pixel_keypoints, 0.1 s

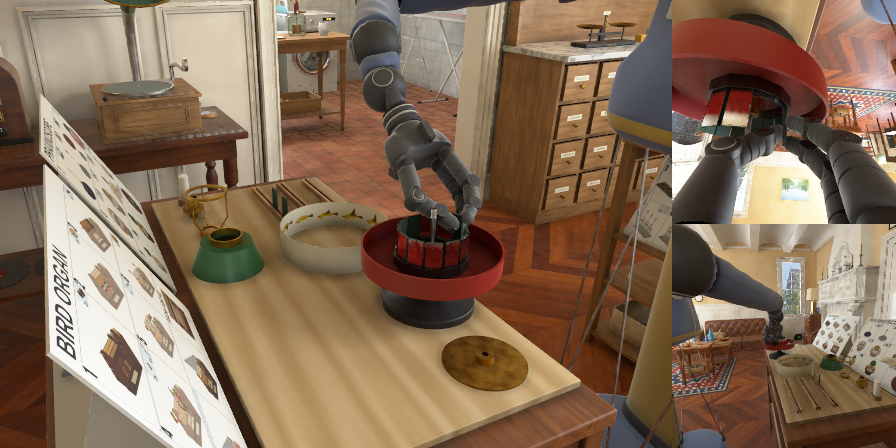R 181 -8 857, 37 84 -40, 89 -20 42, 0, tips 0 -10 176, 15 10 177, -15 10 177. Camera 493, 0 -91 -42

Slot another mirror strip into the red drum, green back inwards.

R585394485611495496624491499t500527484i500478489m500478489
